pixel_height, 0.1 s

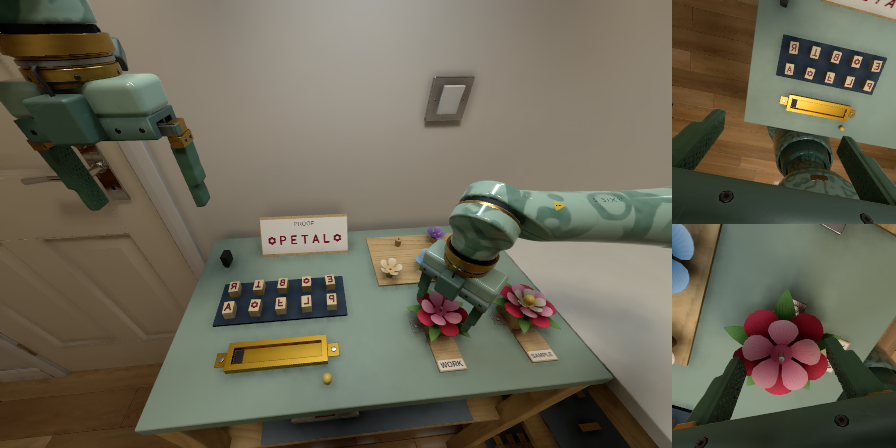R 197 398 247, 1 100 -1, 66 -1 -75, 78. L -222 156 242, 0 100 0, 100 0 6, 110. Base. Camera 465, 0 63 77, 100 0 0

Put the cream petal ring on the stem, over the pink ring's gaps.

R444304074 L147195310 B500500500
